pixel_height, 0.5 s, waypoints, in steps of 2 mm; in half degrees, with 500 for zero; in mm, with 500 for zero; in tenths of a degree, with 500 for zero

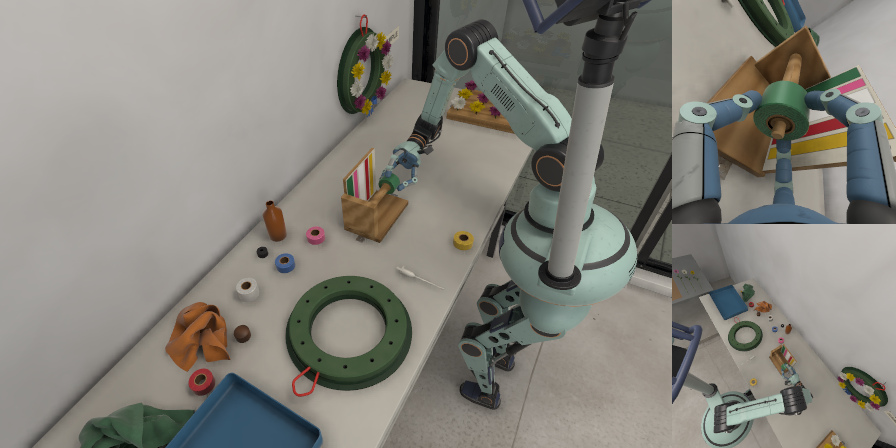R 92 857 1059, -56 23 -80, -79 -43 43, 51, tips 0 -33 146, 28 16 146, -30 17 146. Base. Camera 1805, -6 69 72, 100 9 0

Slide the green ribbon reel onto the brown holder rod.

R389181474500500500501t500498500i502501500m498501500 B500500500
